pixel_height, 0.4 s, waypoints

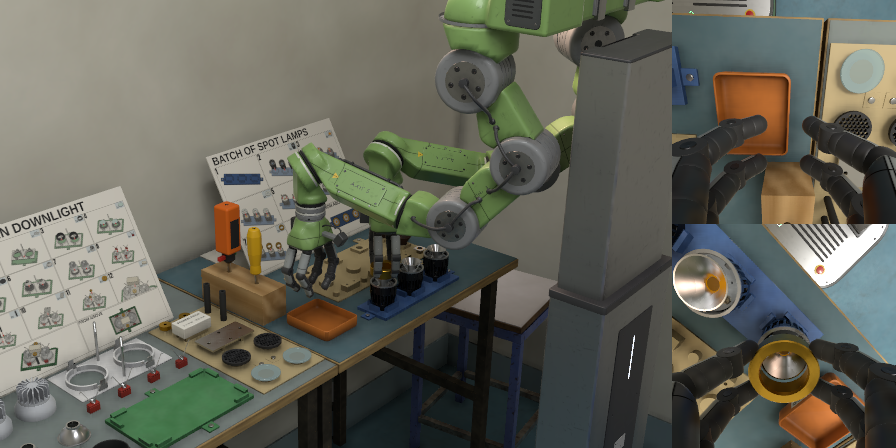R 105 891 1860, 0 100 0, 8 0 -100, 40, tips 19 -27 146, 18 28 146, -18 29 146, -18 -28 146. L -48 880 1750, 0 100 0, -66 0 -75, 28, tips 18 22 147, 18 -22 146, -18 -22 146, -18 22 147. Base. Camera 995, 0 39 92, 100 0 0

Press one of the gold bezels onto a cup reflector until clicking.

R383269094500500500486t499518494i502472490m502471490r502528490 L310283115500500500501t500499499i500499500m500500500r500500500 B500500500
